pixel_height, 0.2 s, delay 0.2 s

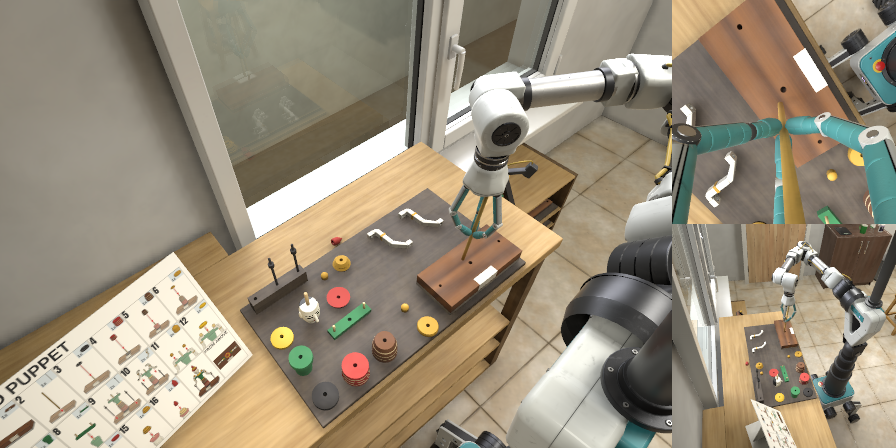R 242 777 621, 0 100 0, -46 0 -89, 4, tips 0 -9 199, 8 4 200, -7 3 199. Base. Camera 950, -5 76 65, 100 7 0

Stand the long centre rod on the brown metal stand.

R477230171496500493496t500507498i491494496m508496497 B500500500
